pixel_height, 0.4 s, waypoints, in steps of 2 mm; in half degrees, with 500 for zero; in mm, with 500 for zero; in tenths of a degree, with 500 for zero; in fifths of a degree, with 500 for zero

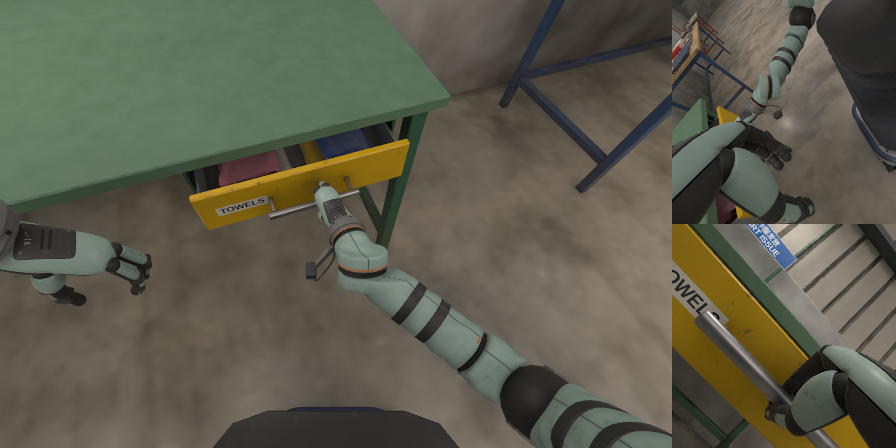R -34 534 382, -22 74 64, -25 -68 69, 0, tips 12 30 104, 15 38 102, 4 39 101. L -256 351 125, -19 98 -8, -90 -21 -37, 42, tips 13 -12 105, 18 -67 105, 3 -67 105. Base. Head 0 45. Camera 1254, 0 86 52, 100 0 0

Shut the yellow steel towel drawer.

R313185362504500501500t504528487i502492496m500500500 L106290451500500500499t500500500m500500500 B500500500 E500501
